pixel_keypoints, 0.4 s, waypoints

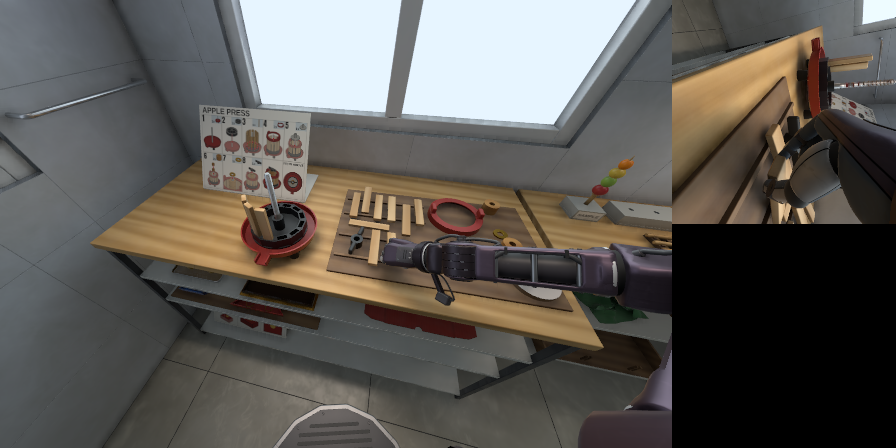R 148 91 586, 11 15 98, -98 -14 13, 13, tips 13 21 105, 12 56 106, 5 36 60, -8 34 53, -18 33 48. Base. Camera 526, 0 -71 -70

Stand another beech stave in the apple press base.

R568510458563519468555517465t500505499i500495499m500500499r500500499l500500500 B500500500
